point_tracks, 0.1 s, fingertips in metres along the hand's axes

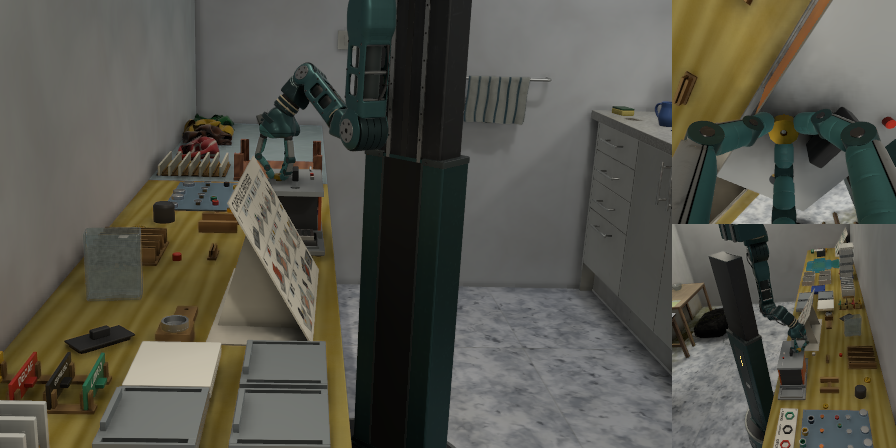R -141 -127 2051, -3 96 27, 99 0 11, 21, tips 0 -19 152, 16 9 152, -16 9 153. Base. Camera 620, 3 -96 -27
0: (279.0, 123.8, 2.019)
1: (270.2, 171.8, 2.049)
2: (286.7, 171.9, 2.053)
3 thumb: (0.000, -0.019, 0.152)
4 index: (0.016, 0.009, 0.152)
5 middle: (-0.016, 0.009, 0.153)
base: (0.000, 0.000, 0.000)

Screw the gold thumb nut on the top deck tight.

0: (278.9, 123.8, 2.018)
1: (270.4, 171.5, 2.052)
2: (286.4, 172.2, 2.050)
3 thumb: (0.000, 0.011, 0.134)
4 index: (-0.018, -0.011, 0.125)
5 middle: (0.020, -0.012, 0.123)
